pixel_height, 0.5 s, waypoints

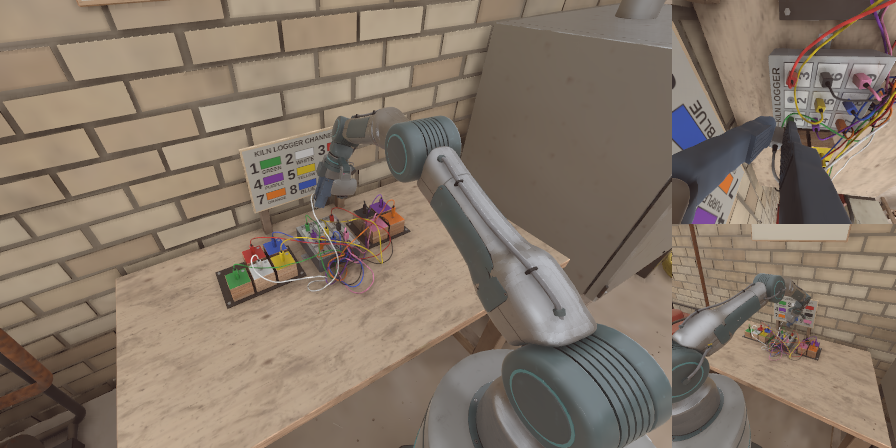R -71 609 837, -38 92 -11, 22 -3 -97, 12. Base. Camera 760, -2 64 77, 100 3 0

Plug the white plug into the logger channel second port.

R319211109500501500488 B501499500
